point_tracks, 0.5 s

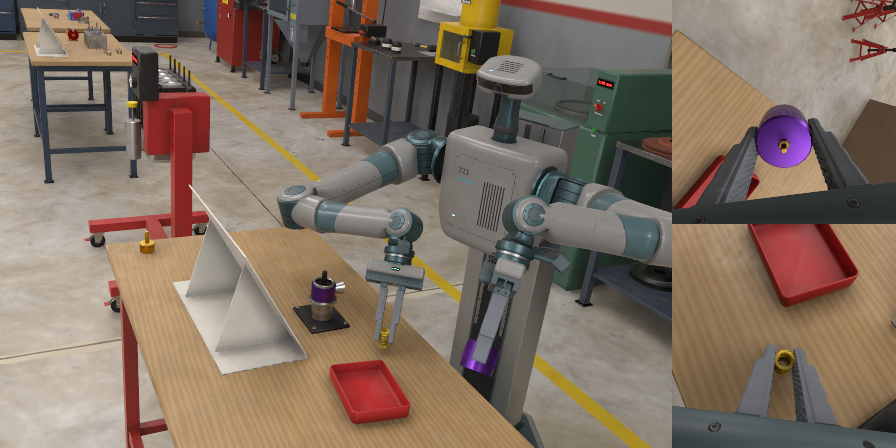R 108 252 1543, -19 96 -20, -97 -16 16, 20. L 250 228 1199, -35 93 -12, -17 -19 -97, 57. Base. Camera 850, 8 -92 -38
0: (392.6, 283.1, 1.566)
1: (392.0, 337.4, 1.540)
2: (374.5, 334.0, 1.546)
10: (500.9, 289.0, 1.214)
11: (479.7, 354.1, 1.162)
12: (478.3, 354.2, 1.237)
base: (0.000, 0.000, 0.000)

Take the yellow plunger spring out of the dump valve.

0: (392.2, 287.1, 1.571)
1: (397.4, 342.3, 1.542)
2: (368.4, 336.8, 1.552)
10: (501.0, 288.8, 1.214)
11: (479.7, 353.8, 1.167)
12: (478.5, 354.0, 1.232)
